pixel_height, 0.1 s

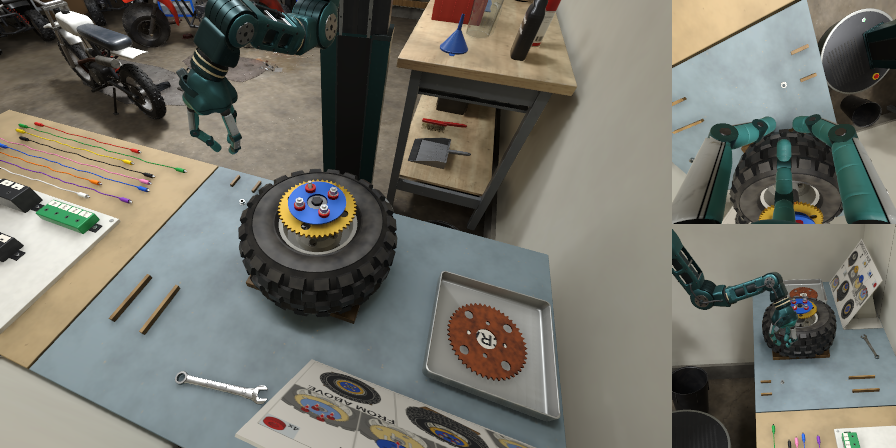R -238 410 569, 1 100 1, 95 -1 30, 24, tips 0 -20 153, 18 10 153, -18 10 153. Base. Camera 615, 1 77 64, 100 -1 0

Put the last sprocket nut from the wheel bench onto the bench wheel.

R226158156499500501499t500499500i500500500m500500500 B500500500
